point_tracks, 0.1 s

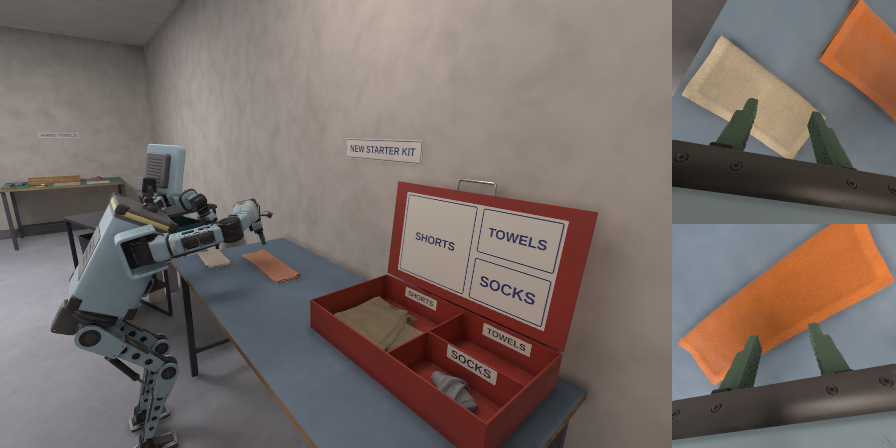R -395 89 1829, 25 87 42, 27 35 -90, 53. L -719 49 1991, 28 85 45, 84 2 -55, 57. Base. Camera 1561, 1 -97 -26
0: (254.6, 220.0, 1.779)
1: (261.8, 236.8, 1.862)
2: (262.9, 242.0, 1.796)
10: (204.7, 213.7, 1.938)
11: (218.0, 231.4, 1.970)
12: (209.7, 231.0, 2.013)
base: (0.000, 0.000, 0.000)

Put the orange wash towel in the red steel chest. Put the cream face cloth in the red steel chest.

0: (256.2, 217.9, 1.800)
1: (262.4, 234.6, 1.884)
2: (265.4, 239.5, 1.816)
10: (204.0, 213.5, 1.935)
11: (217.1, 231.4, 1.964)
12: (210.2, 230.2, 2.014)
